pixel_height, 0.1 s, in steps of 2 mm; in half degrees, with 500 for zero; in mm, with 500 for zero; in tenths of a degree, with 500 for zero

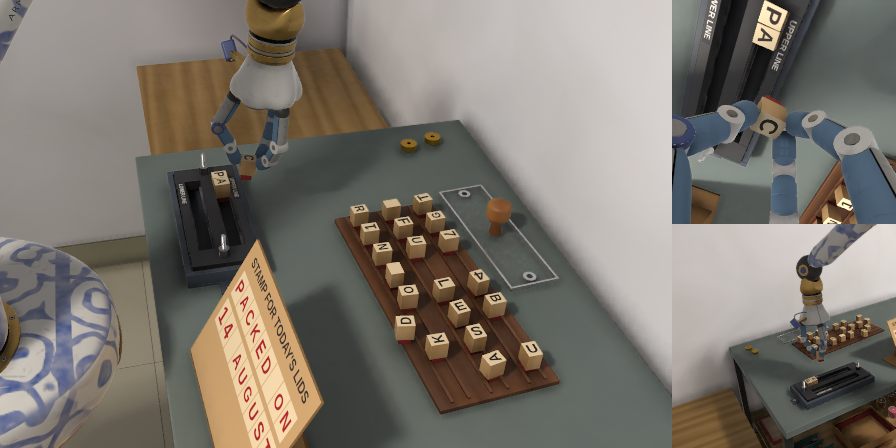R -88 594 929, -13 99 -1, 98 13 14, 16, tips 0 -29 146, 8 5 148, -8 5 147. Base. Camera 1499, 2 61 80, 100 -3 0

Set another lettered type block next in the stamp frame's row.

R234162442500488501485t500504499i497495498m502497499 B500500500
